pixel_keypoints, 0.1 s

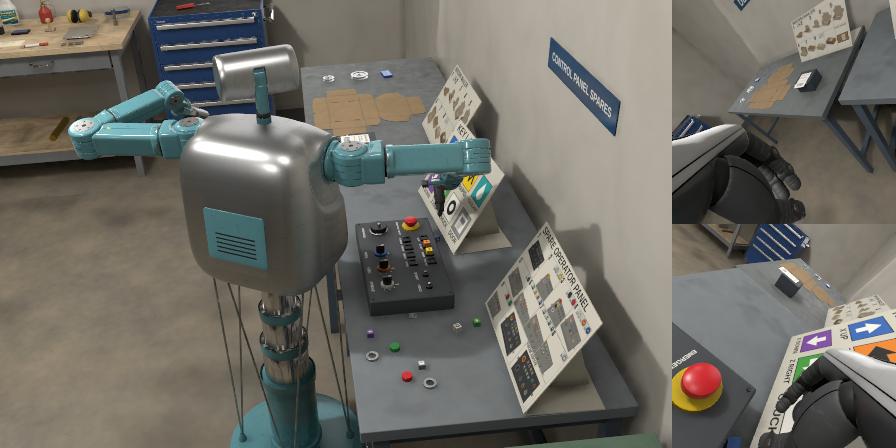R 325 -47 2296, 0 86 50, -4 -50 86, 14, tips 15 26 124, 15 67 125, 6 44 75. L -431 -272 2358, 6 84 53, -42 50 -76, 8, tips 15 -35 125, 24 -58 125, 6 -59 126. Base. Camera 1304, -6 -85 -53

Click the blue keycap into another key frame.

R606429503604485500600475504t500500500i500500500m500499499 L361322500364377498371370502t500501500i500499501m500500500 B500500500
